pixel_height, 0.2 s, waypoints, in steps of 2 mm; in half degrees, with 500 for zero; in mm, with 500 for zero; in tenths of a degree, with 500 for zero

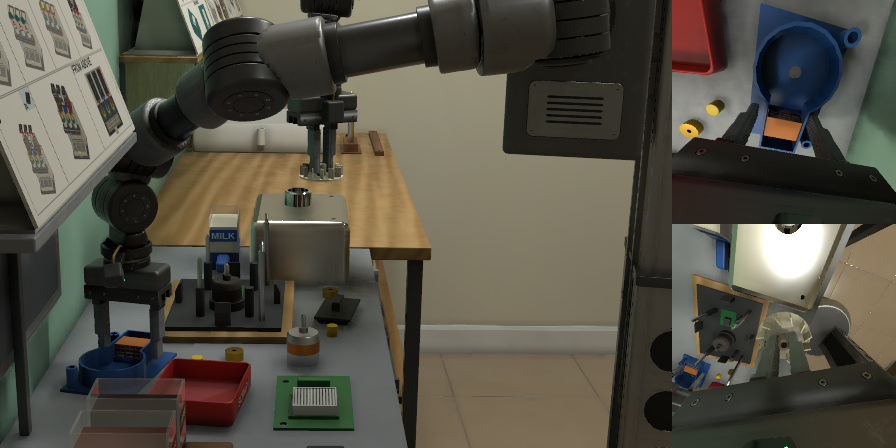R -18 353 1693, 0 100 0, 85 0 52, 14. L -280 546 1346, 0 100 0, -97 0 24, 68. Base. Camera 1333, 0 26 97, 100 -2 0

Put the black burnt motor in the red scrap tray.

R321164490500500500494 L132318413500507500500 B500500500
